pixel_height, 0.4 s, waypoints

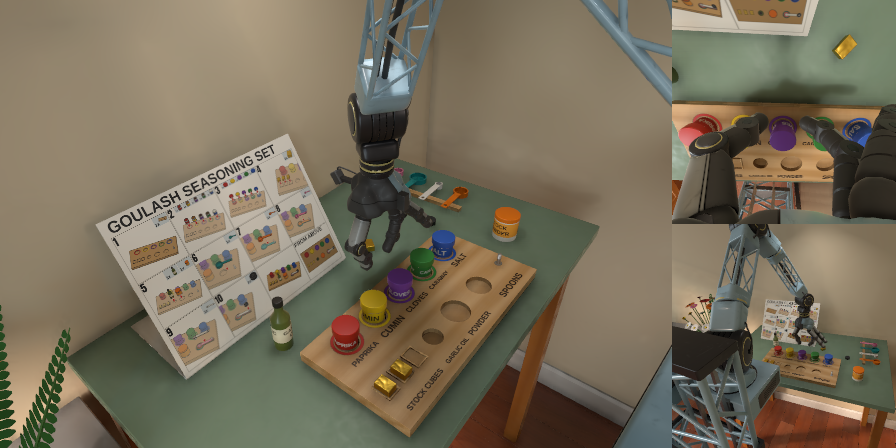R 53 584 733, 1 100 0, 67 0 74, 42, tips 0 -34 176, 30 123 159, 0 32 178, -30 125 157. Camera 686, -3 58 82, 100 5 0

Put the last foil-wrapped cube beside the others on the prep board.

R371233085501442501499t500500500i500502498m500500500r500500500
